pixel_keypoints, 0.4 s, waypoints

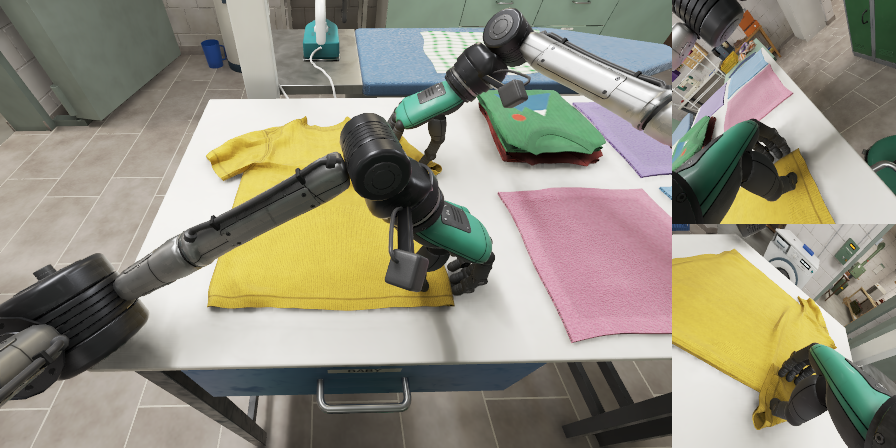R 131 -113 573, 0 65 76, -100 -2 2, 34, tips 15 22 124, 21 71 125, 4 71 125, -13 72 122, -28 74 110. L 136 78 416, 0 65 76, -100 0 0, 29, tips 15 -25 124, 21 -69 125, 4 -70 125, -13 -69 121, -28 -72 109. Base. Head 0 42. Camera 1283, 0 -65 -76

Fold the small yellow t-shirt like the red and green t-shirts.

R585311504583406503560406503t501510498i500495499m500498500r500494500l500494500 L632501505586589503619589503t501495499i500504499m500502499r500506500l501507500 B500500500
